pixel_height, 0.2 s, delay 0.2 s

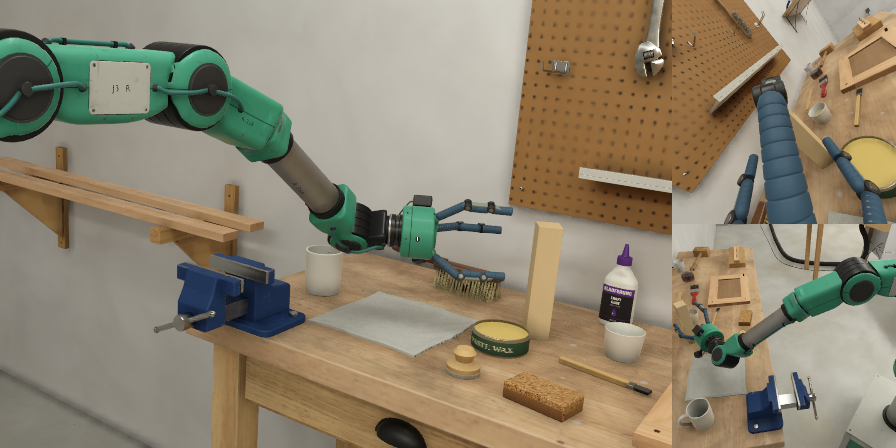R 345 370 1435, 100 0 -8, -8 0 -100, 128. Camera 562, 1 24 97, 100 -6 0

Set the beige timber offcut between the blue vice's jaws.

R519242186500499500483
